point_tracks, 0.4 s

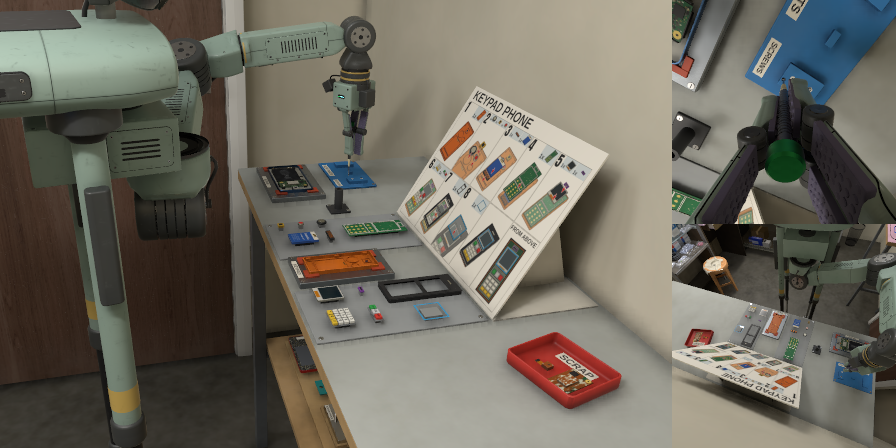R 35 -174 1507, -3 91 42, 67 -29 69, 6. Base. Camera 1420, 3 -91 -42
0: (353.3, 92.8, 1.456)
1: (347.0, 146.9, 1.498)
2: (354.5, 144.4, 1.515)
base: (0.000, 0.000, 0.000)

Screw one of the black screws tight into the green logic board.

0: (316.7, 93.0, 1.418)
1: (313.5, 148.5, 1.460)
2: (317.5, 145.9, 1.477)
